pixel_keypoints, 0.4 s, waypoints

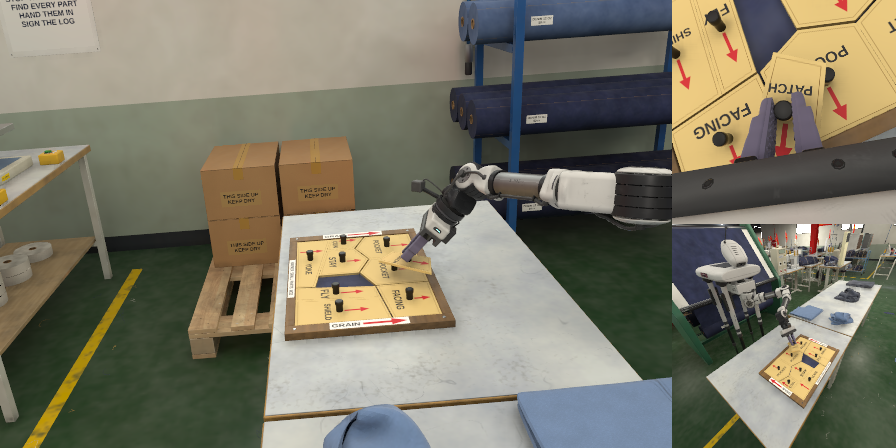R 162 66 1371, -58 70 42, 21 -37 90, 16. Base. Camera 647, -7 -93 -36

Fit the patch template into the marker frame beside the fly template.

R549483536520549517517544506 B500500500
